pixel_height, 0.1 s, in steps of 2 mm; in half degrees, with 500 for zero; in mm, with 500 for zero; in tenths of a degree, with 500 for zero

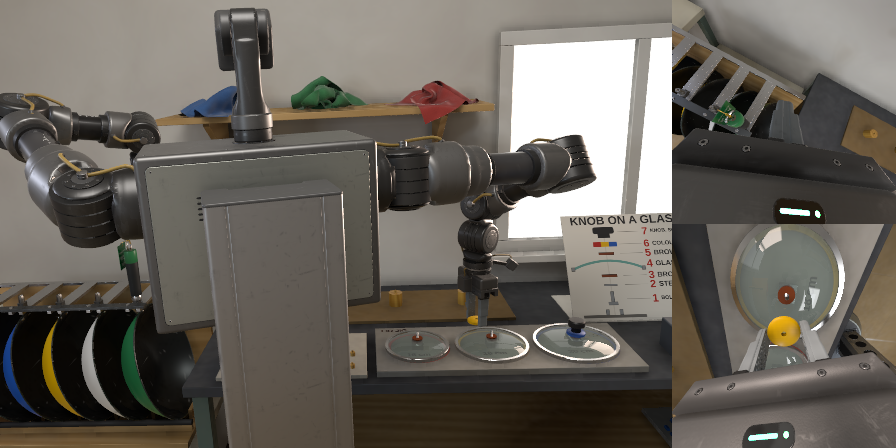R 319 601 1289, 0 100 0, 30 0 -95, 43. L -473 329 1420, -18 71 68, 97 0 25, 0. Base. Camera 1497, -1 26 97, 100 5 0

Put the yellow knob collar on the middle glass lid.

R488320443500500499496 L159212584500500500501 B500500500
